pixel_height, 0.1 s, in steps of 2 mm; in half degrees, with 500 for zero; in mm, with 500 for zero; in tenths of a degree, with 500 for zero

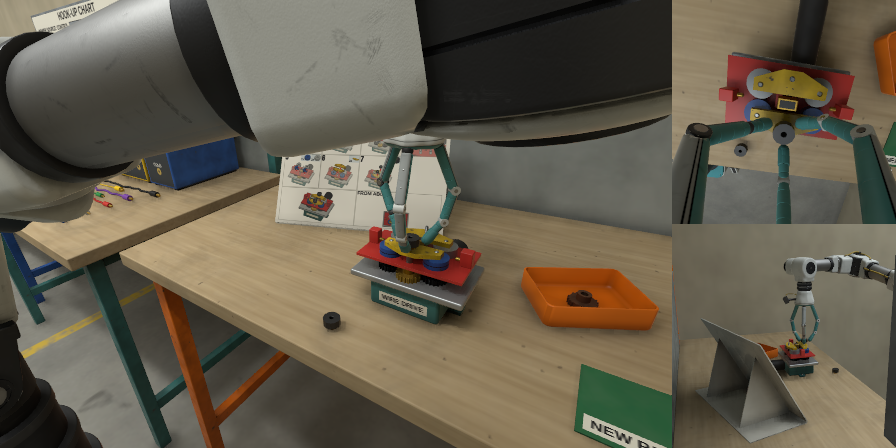R 101 255 479, 0 100 0, 56 0 -83, 34, tips 0 -23 199, 20 11 200, -20 11 199. Base. Camera 1205, -2 42 90, 100 5 0

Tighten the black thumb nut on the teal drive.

R410237475500431500499t500500500i500500500m500500500 B500500500
